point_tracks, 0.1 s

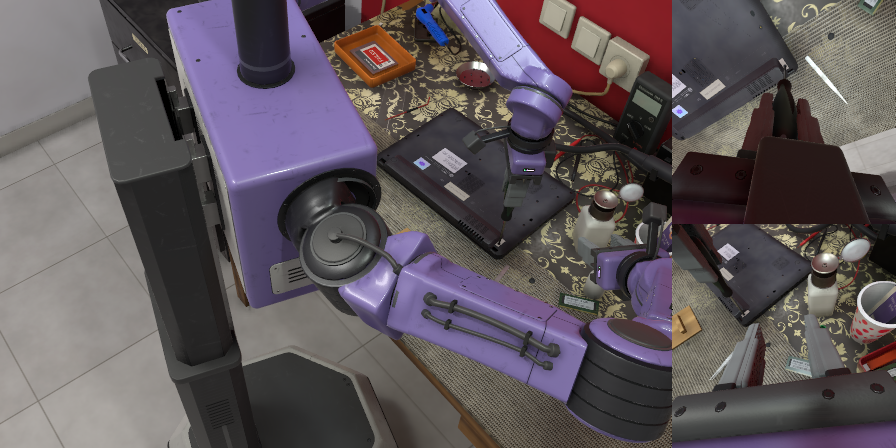R 410 35 1150, -8 -27 96, 99 -9 6, 42. L 296 -52 1242, 0 63 78, -5 78 -63, 23. Base. Camera 1096, -1 -63 -78
0: (635.8, 270.9, 1.035)
1: (580.0, 247.0, 1.148)
2: (618.6, 243.5, 1.152)
10: (525.9, 140.8, 1.149)
11: (513.0, 201.6, 1.229)
12: (510.4, 182.3, 1.256)
base: (0.000, 0.000, 0.000)

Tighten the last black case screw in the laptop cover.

0: (635.9, 270.8, 1.035)
1: (580.1, 247.0, 1.148)
2: (618.7, 243.5, 1.152)
10: (526.4, 139.0, 1.147)
11: (513.6, 195.0, 1.233)
12: (510.8, 186.1, 1.246)
